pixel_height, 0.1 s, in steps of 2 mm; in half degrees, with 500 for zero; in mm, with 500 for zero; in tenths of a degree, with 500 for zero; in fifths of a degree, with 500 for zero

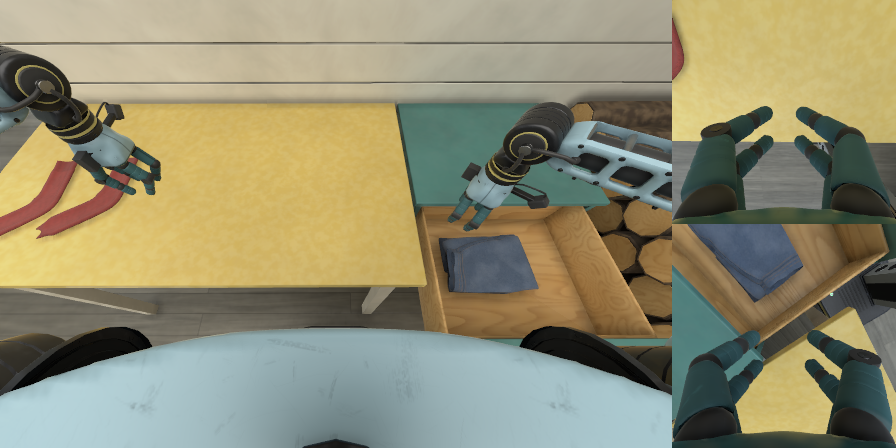R 295 469 279, 1 100 0, -59 0 -81, 48, tips 19 -32 131, 19 32 131, -19 32 131, -19 -32 131. L -411 411 317, 0 100 0, 100 0 0, 23, tips 18 20 131, 19 -20 131, -19 -20 131, -19 20 131. Base. Head 0 62. Camera 1402, 0 88 47, 100 0 0

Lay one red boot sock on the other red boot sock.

R448201472500477501500t500500500i500500500m500500500r500500500 L141182495500500500500t500500501i500500500m500500500r500500500 B500500500
